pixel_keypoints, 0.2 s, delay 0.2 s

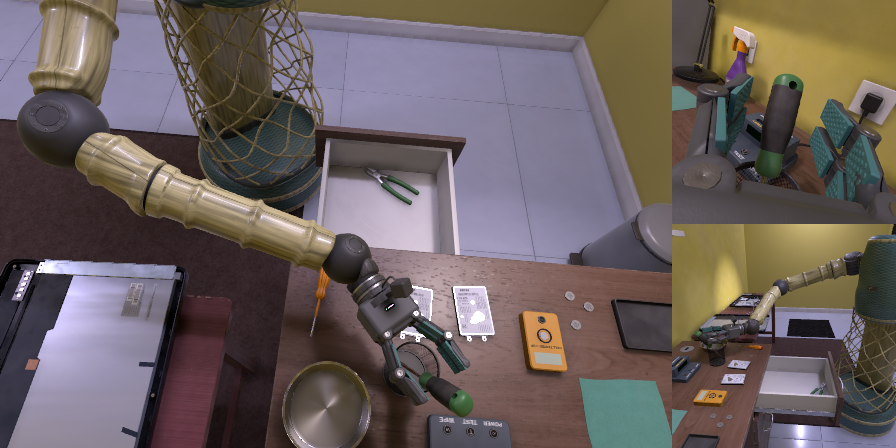R 148 226 556, 57 72 -39, -82 48 -30, 68. Camera 916, 4 -46 -89

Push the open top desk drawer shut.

R549627502622696503573756499
